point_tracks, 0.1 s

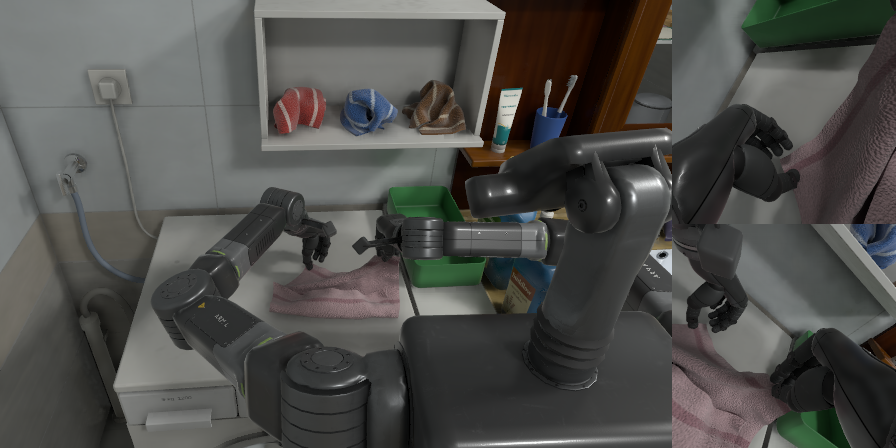R 102 62 1071, -5 60 80, -19 -79 59, 0, tips 14 39 125, 23 51 126, 4 50 126, -13 47 122, -28 49 109. L -50 86 1180, -5 83 55, -52 45 -73, 24, tips 14 -27 124, 21 -66 126, 4 -66 125, -12 -67 121, -28 -69 110. Base. Camera 786, 3 -82 -58
0: (391.2, 217.4, 0.976)
1: (384.4, 255.9, 1.065)
2: (382.1, 248.1, 1.077)
3: (0.014, 0.039, 0.125)
4: (0.023, 0.051, 0.126)
5: (0.004, 0.050, 0.126)
6: (-0.013, 0.047, 0.122)
7: (-0.028, 0.049, 0.109)
10: (315.4, 216.5, 1.114)
11: (308.5, 264.5, 1.164)
12: (319.0, 255.0, 1.196)
13: (0.014, -0.027, 0.124)
14: (0.021, -0.066, 0.126)
15: (0.004, -0.066, 0.125)
16: (-0.012, -0.067, 0.121)
17: (-0.028, -0.069, 0.110)
base: (0.000, 0.000, 0.000)

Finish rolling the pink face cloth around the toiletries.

0: (391.3, 217.4, 0.976)
1: (384.4, 255.9, 1.065)
2: (382.1, 248.1, 1.077)
3: (0.018, 0.063, 0.114)
4: (0.020, 0.038, 0.121)
5: (0.005, 0.043, 0.123)
7: (-0.028, 0.048, 0.109)
10: (315.4, 219.9, 1.117)
11: (308.6, 267.6, 1.166)
12: (319.1, 258.0, 1.199)
13: (0.014, -0.026, 0.124)
15: (0.004, -0.067, 0.126)
17: (-0.028, -0.068, 0.110)
